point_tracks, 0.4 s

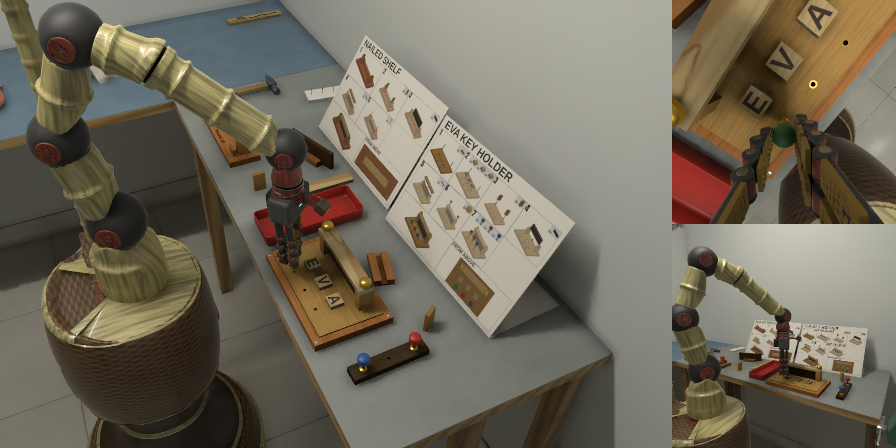R -95 64 1395, 0 74 67, -44 60 -67, 23. Base. Camera 1073, 0 -74 -68
0: (288.9, 211.0, 1.314)
1: (296.4, 246.0, 1.409)
2: (286.9, 258.3, 1.381)
base: (0.000, 0.000, 0.000)

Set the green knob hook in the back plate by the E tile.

0: (289.6, 211.4, 1.314)
1: (294.5, 249.7, 1.401)
2: (290.0, 255.4, 1.388)
